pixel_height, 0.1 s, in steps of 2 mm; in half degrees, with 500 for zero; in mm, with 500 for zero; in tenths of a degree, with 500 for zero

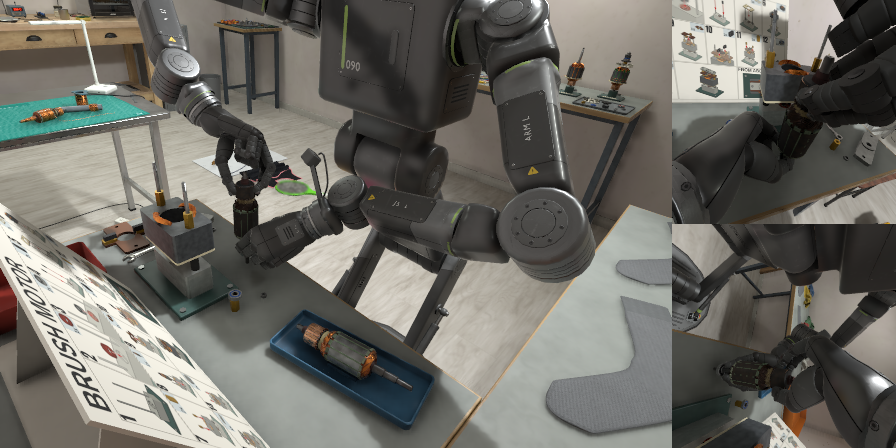R -137 323 637, 14 76 -63, 97 0 22, 24, tips 14 27 124, 24 66 125, 6 66 125, -10 43 56, -22 42 51. L -136 441 629, -56 67 48, 67 3 74, 0, tips 15 -37 123, 16 -59 125, 6 -45 63, -10 -42 57, -22 -42 51. Base. Camera 1303, 3 52 85, 100 -6 0

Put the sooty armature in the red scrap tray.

R245187489500500500485t503526491i498486495m500488495r500500500l500500500 L248249427497500502499t501488496i502513495m500500499r499500500l500500500 B500500500
